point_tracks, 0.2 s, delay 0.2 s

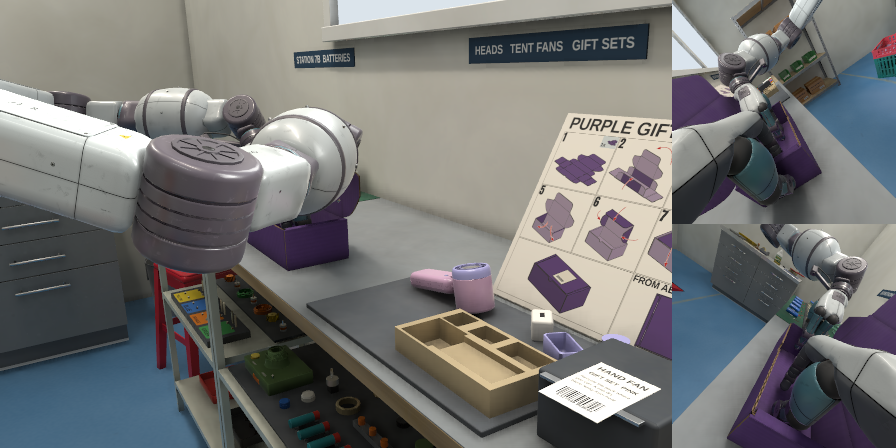R -76 37 1192, 1 94 35, -46 -30 84, 9, tips 23 37 153, 23 79 155, 8 55 93. L -142 -14 1312, 15 98 11, -43 -3 90, 4, tips 23 -39 153, 25 -71 153, 9 -57 76. Base. Camera 368, -6 -96 -26
0: (293.1, 182.6, 1.150)
1: (298.6, 244.7, 1.180)
2: (292.5, 239.7, 1.204)
3: (0.023, 0.037, 0.153)
4: (0.023, 0.079, 0.155)
5: (0.008, 0.055, 0.093)
10: (258.5, 160.2, 1.299)
11: (266.1, 216.1, 1.323)
12: (269.9, 216.4, 1.301)
13: (0.023, -0.039, 0.153)
14: (0.025, -0.071, 0.153)
15: (0.009, -0.057, 0.076)
base: (0.000, 0.000, 0.000)

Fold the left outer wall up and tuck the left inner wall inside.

0: (294.8, 186.5, 1.153)
1: (299.9, 248.5, 1.183)
2: (293.6, 243.2, 1.208)
3: (0.020, 0.037, 0.154)
10: (260.2, 164.1, 1.306)
11: (267.3, 220.0, 1.325)
12: (270.5, 220.1, 1.307)
13: (0.025, -0.070, 0.142)
14: (0.029, -0.047, 0.142)
15: (0.009, -0.055, 0.080)
